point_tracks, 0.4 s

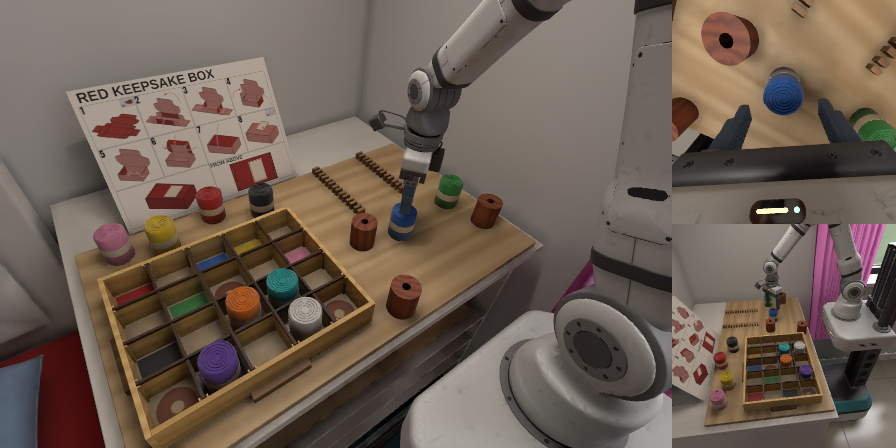R 149 -58 761, -5 73 68, 30 -64 71, 76. Base. Camera 593, 5 -73 -68
0: (419.9, 143.1, 0.680)
1: (403.8, 208.8, 0.727)
2: (411.5, 181.5, 0.795)
base: (0.000, 0.000, 0.000)

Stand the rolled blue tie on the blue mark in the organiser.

0: (417.0, 151.6, 0.691)
1: (401.7, 215.7, 0.739)
2: (409.5, 188.0, 0.806)
